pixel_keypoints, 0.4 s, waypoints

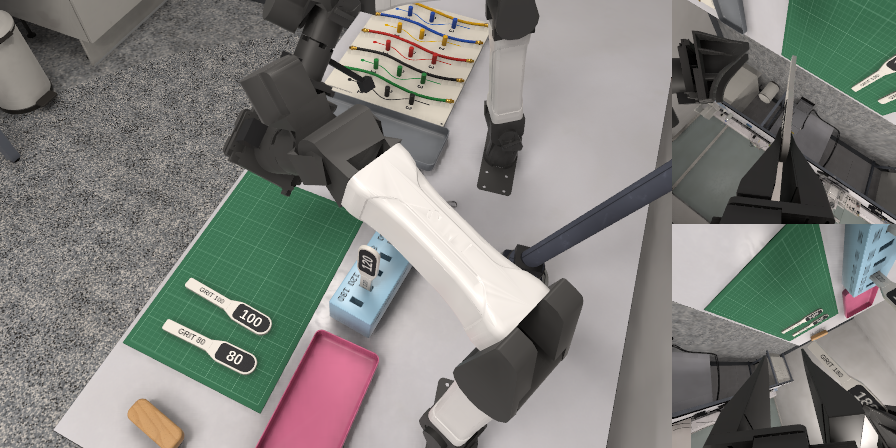R -58 -161 887, -40 87 29, 65 49 -57, 44. L -83 -83 710, -51 -12 85, -40 91 -11, 7. Camera 836, 0 -55 -84

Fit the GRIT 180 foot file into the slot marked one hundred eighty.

R493261500 L564501470511537473518520482
